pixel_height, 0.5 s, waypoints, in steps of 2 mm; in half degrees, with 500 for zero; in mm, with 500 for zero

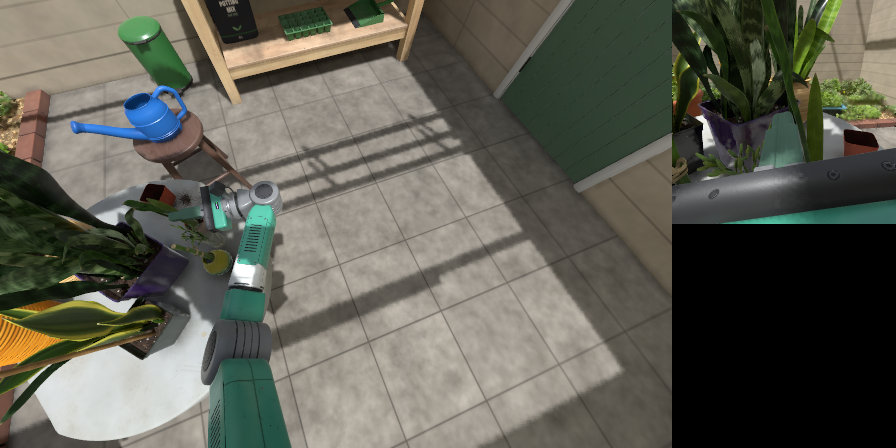R -396 510 217, -96 -7 -25, -23 -21 95, 0. Camera 1220, 0 93 36, 100 0 0

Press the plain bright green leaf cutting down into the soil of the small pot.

R174215357500500500500
